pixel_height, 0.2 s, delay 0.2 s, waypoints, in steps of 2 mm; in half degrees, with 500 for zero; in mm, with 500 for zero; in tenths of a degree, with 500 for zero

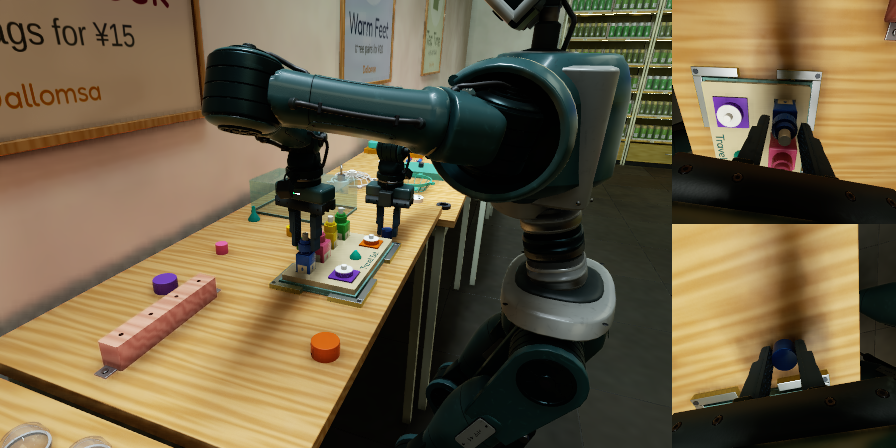R 135 414 1022, -1 100 0, 92 0 -38, 27. L -57 346 791, 0 100 0, -84 0 54, 35. Base. Camera 1283, 0 36 93, 100 -1 0

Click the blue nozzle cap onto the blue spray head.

R387230434500499499495 L305241468500397499500 B500500500
